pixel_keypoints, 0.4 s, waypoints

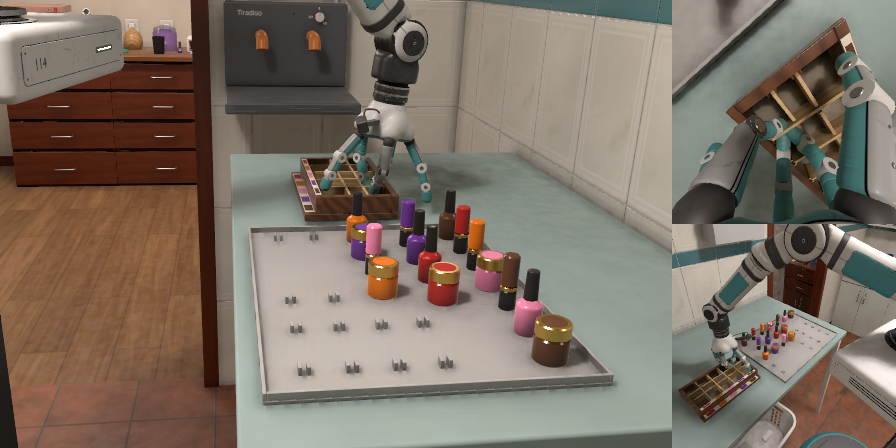R 66 -67 1259, -16 94 30, -15 -33 93, 2, tips 0 -8 146, 89 -29 145, 6 7 146, -6 7 147, -90 -29 145. Base. Camera 394, 3 -94 -33

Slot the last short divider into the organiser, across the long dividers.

R549333497538437495534431499t500498499i501500500m501501499r500501500l500500500 B500500500
